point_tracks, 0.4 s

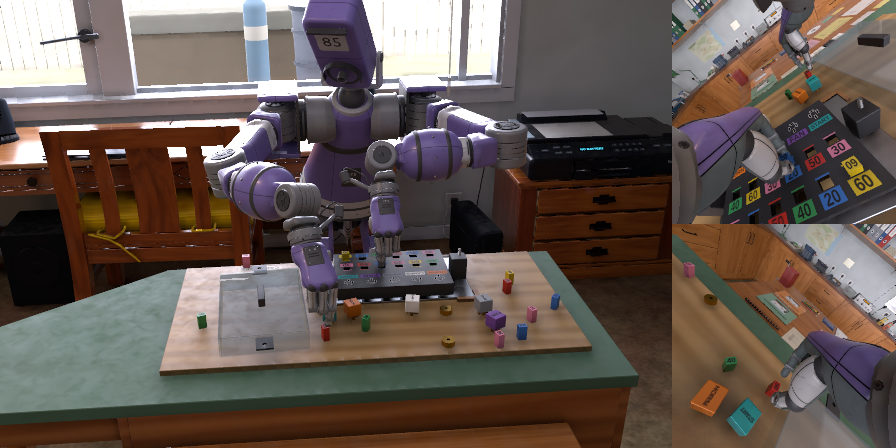R -21 170 1366, 2 91 41, 31 39 -87, 15, tips 15 25 125, 15 68 126, 7 43 74, -10 40 66. L 98 79 1571, 2 91 42, -10 -41 91, 0, tips 15 -36 123, 16 -56 125, 7 -45 63, -10 -43 56. Base. Camera 1633, -2 -91 -41
0: (321.8, 256.6, 1.316)
1: (320.9, 308.5, 1.381)
2: (326.5, 317.7, 1.351)
3: (0.015, 0.025, 0.125)
4: (0.015, 0.068, 0.126)
5: (0.007, 0.043, 0.074)
6: (-0.010, 0.040, 0.066)
10: (380.3, 208.6, 1.521)
11: (379.5, 257.1, 1.580)
12: (381.0, 261.3, 1.562)
13: (0.015, -0.036, 0.123)
14: (0.016, -0.056, 0.125)
15: (0.007, -0.045, 0.063)
16: (-0.010, -0.043, 0.056)
base: (0.000, 0.000, 0.000)

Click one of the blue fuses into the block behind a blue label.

0: (321.9, 257.5, 1.315)
1: (321.0, 309.3, 1.381)
2: (326.6, 318.6, 1.350)
4: (0.015, 0.067, 0.125)
10: (380.7, 211.9, 1.523)
11: (380.3, 259.7, 1.584)
12: (381.7, 264.1, 1.566)
13: (0.019, -0.065, 0.110)
14: (0.022, -0.025, 0.109)
16: (-0.010, -0.042, 0.056)
